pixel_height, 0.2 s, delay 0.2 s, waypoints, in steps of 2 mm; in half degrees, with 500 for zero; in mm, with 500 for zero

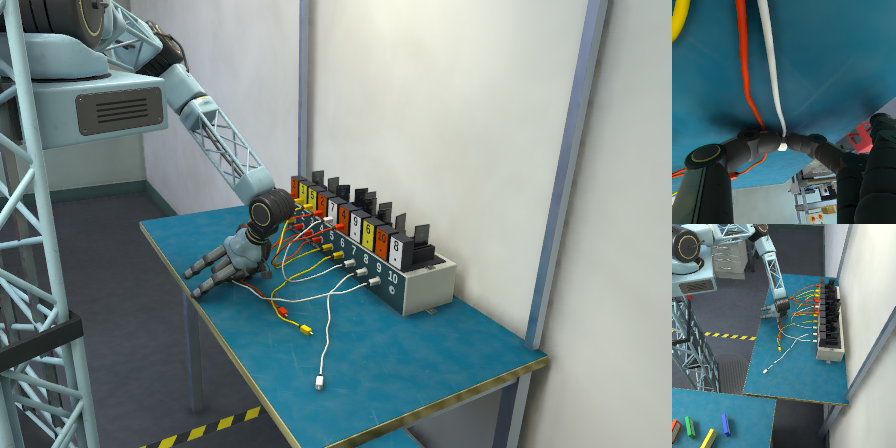R -252 684 1310, -43 85 32, -76 -15 -63, 6, tips 0 -16 158, 30 114 166, 0 13 161, -30 114 166. Camera 1493, 1 37 93, 100 -4 0

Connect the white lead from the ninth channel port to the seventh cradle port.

R230262430500500500494t500509495i500487508m500484491r500489507
